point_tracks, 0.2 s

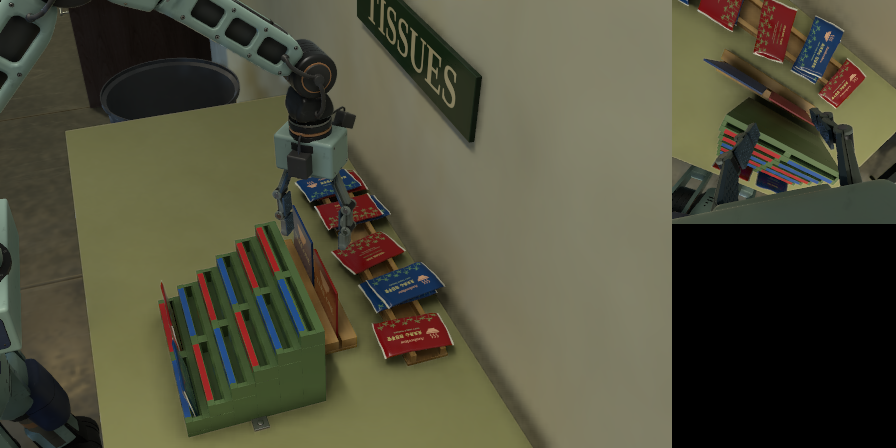R -33 10 1269, 2 81 58, 91 22 -34, 89. Base. Camera 971, -1 -79 -61
0: (311.3, 165.5, 1.199)
1: (284.4, 221.9, 1.288)
2: (345.5, 236.9, 1.250)
base: (0.000, 0.000, 0.000)

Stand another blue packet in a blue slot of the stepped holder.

0: (337.0, 171.3, 1.216)
1: (311.2, 223.2, 1.312)
2: (367.1, 244.2, 1.262)
